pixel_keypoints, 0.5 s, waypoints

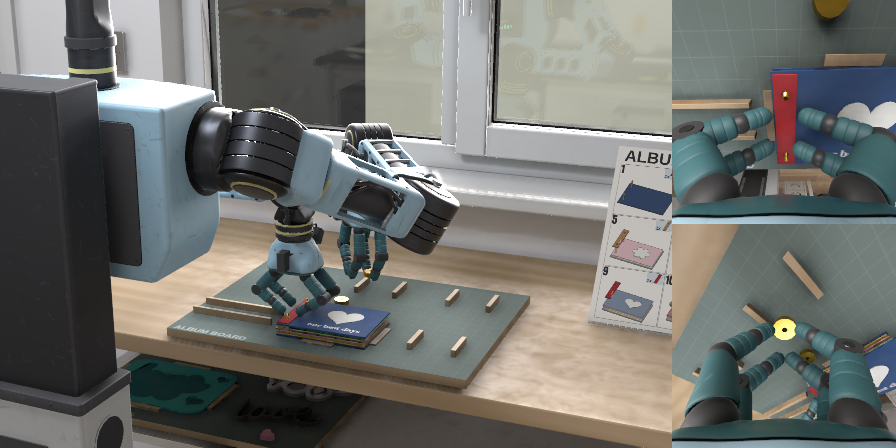R 42 77 1911, -5 95 30, 35 30 -89, 19, tips 19 -17 131, 19 19 131, -19 9 129, -19 -7 129. L -63 147 1799, 1 95 31, 90 12 -41, 22, tips 19 20 109, 19 -18 109, -19 -18 109, -19 17 107. Base. Camera 1513, -1 -95 -30

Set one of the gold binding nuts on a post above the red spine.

R517448486508550478521551493t500503499i500494498m500503501r500497501 L438475502466581496439582498t500502500i500497500m500496500r500505502 B500500500
